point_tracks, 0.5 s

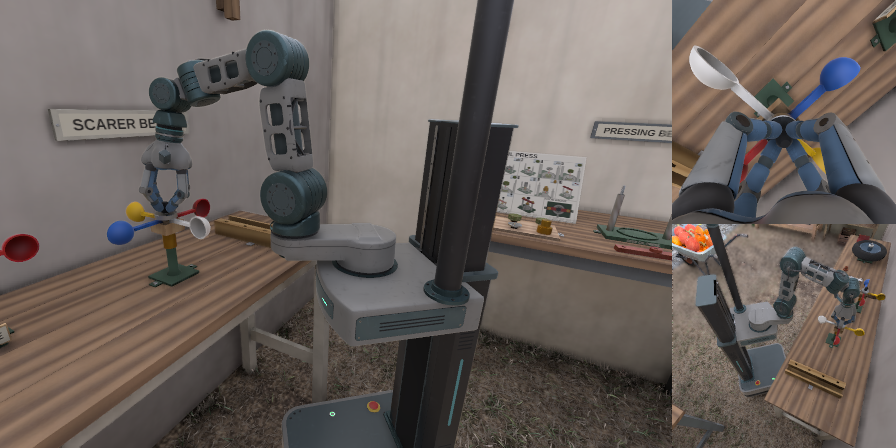R -428 -48 830, -19 94 26, -90 -28 33, 15, tips 0 -17 154, 17 0 155, 0 17 155, -17 0 155. Base. Camera 444, 4 -94 -33
0: (167.1, 156.0, 0.798)
1: (169.4, 205.6, 0.824)
2: (159.1, 202.0, 0.836)
3: (0.000, -0.017, 0.154)
4: (0.017, 0.000, 0.155)
5: (0.000, 0.017, 0.155)
6: (-0.017, 0.000, 0.155)
base: (0.000, 0.000, 0.000)

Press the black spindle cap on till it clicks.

0: (166.5, 153.6, 0.795)
1: (170.5, 204.2, 0.819)
2: (156.4, 199.2, 0.835)
3: (0.000, -0.025, 0.155)
4: (0.025, 0.000, 0.156)
5: (0.000, 0.026, 0.156)
6: (-0.025, 0.000, 0.156)
